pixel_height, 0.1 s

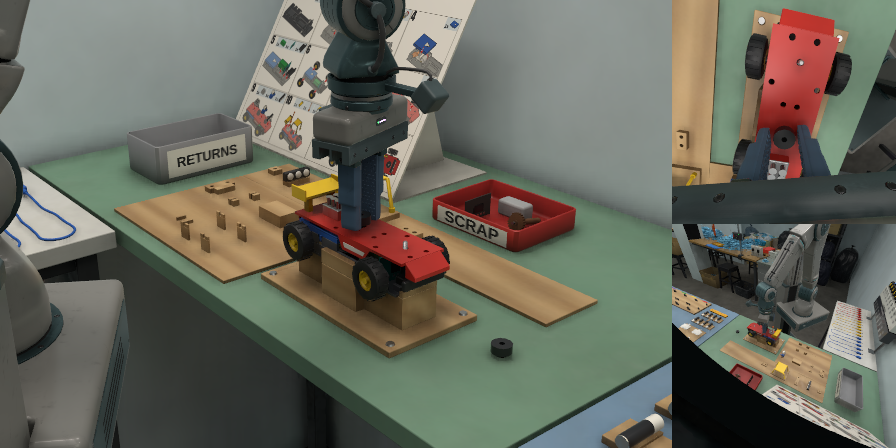R 23 379 928, 0 100 0, -58 0 -81, 27. Base. Camera 476, 0 39 92, 100 1 0

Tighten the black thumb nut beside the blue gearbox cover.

R361212097500444500473 B500500500
